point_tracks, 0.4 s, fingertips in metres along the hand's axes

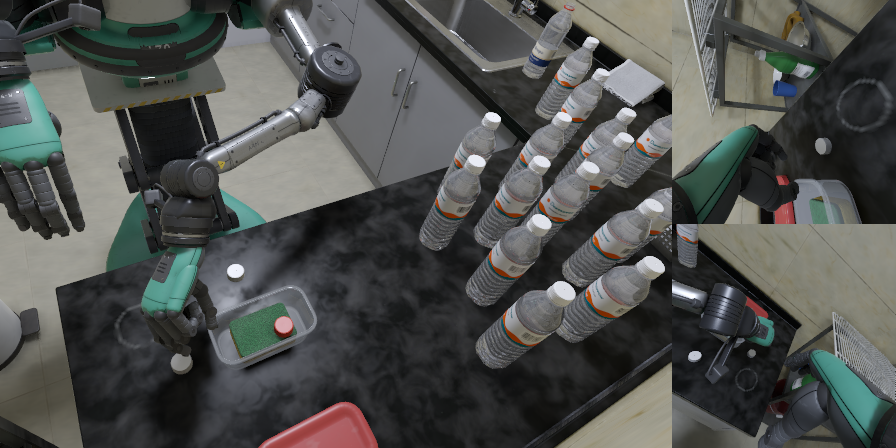R -343 -44 539, -15 60 78, 46 74 -48, 96, tips 15 -12 123, 21 106 124, 4 106 125, -13 107 122, -28 104 102. L -197 157 604, 34 80 49, 58 -59 56, 20, tips 15 -22 124, 15 -72 126, 7 -43 74, -10 -40 66, -22 -39 59. Camera 689, 15 -60 -78
0: (23.1, 112.0, 0.445)
1: (56.6, 157.8, 0.567)
2: (70.7, 222.7, 0.511)
3 thumb: (0.015, -0.012, 0.123)
4 index: (0.021, 0.106, 0.124)
5 middle: (0.004, 0.106, 0.125)
6 ring: (-0.013, 0.107, 0.122)
7 little: (-0.028, 0.104, 0.102)
10: (149.0, 270.3, 0.546)
11: (206.5, 323.5, 0.616)
12: (184.8, 344.3, 0.593)
13 thumb: (0.015, -0.022, 0.124)
14 index: (0.015, -0.072, 0.126)
15 middle: (0.007, -0.043, 0.074)
16 ring: (-0.010, -0.040, 0.066)
17 little: (-0.022, -0.039, 0.059)

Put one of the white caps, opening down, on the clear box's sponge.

0: (22.9, 111.6, 0.445)
1: (56.6, 157.6, 0.567)
2: (70.7, 222.4, 0.511)
10: (121.3, 288.4, 0.553)
11: (183.0, 336.6, 0.625)
12: (161.9, 358.7, 0.602)
13 thumb: (0.014, -0.022, 0.124)
14 index: (0.015, -0.071, 0.126)
15 middle: (0.007, -0.044, 0.074)
17 little: (-0.021, -0.039, 0.060)
